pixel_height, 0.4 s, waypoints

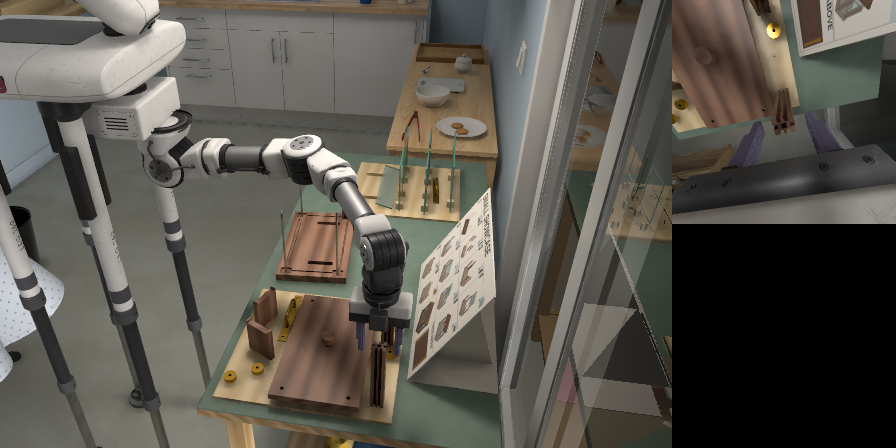R 72 790 783, 0 100 0, 98 0 -20, 58. Base. Camera 965, -1 55 84, 100 1 0

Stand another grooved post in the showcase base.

R378355147500500500500
